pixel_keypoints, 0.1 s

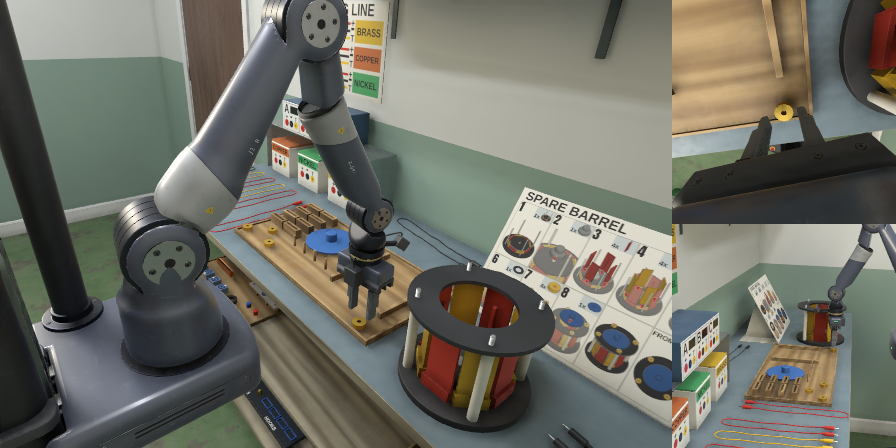R 54 174 878, -4 89 45, 71 34 -62, 39. Base. Camera 605, 4 -89 -45

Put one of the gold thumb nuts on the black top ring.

R529557507514620506535639507 B500500500
